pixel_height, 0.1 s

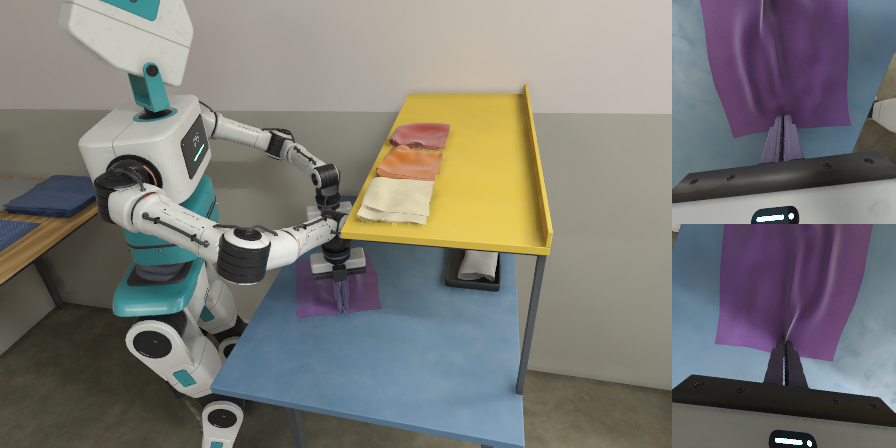R -54 827 950, 0 100 7, 99 -1 11, 4. L -76 827 1170, 1 100 -7, -99 0 -11, 4. Base. Camera 841, -4 52 85, 100 9 0

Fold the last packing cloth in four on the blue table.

R342306009500500500502 L333257009500499500496 B500500500
